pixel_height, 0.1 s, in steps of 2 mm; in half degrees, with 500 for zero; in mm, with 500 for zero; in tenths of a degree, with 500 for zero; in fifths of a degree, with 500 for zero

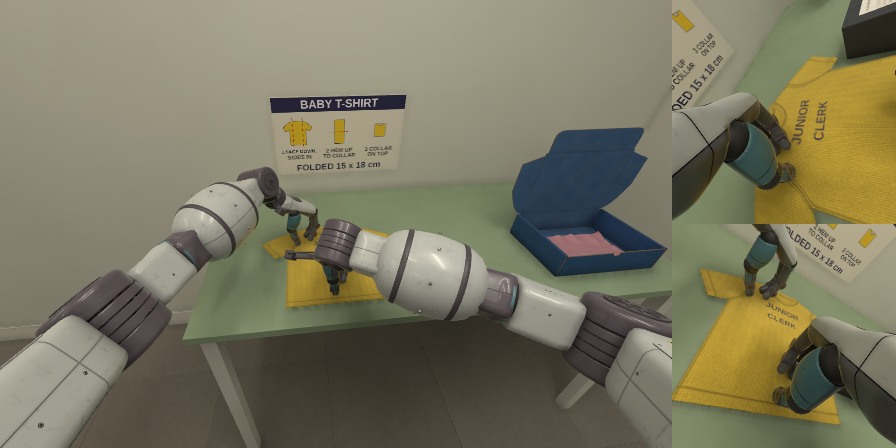R 1 571 546, 0 100 0, 14 0 99, 23, tips 21 36 153, 30 80 155, 6 79 155. L -104 574 746, 0 100 -1, -74 -1 -67, 23, tips 21 -36 154, 30 -79 155, 6 -80 154. Base. Head -5 35. Camera 1381, 0 57 82, 100 0 0

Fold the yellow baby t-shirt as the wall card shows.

R335282404500500500499t500500500i500501500m500500500 L303237402500500500501t500500500i500499500m500499500 B500500500
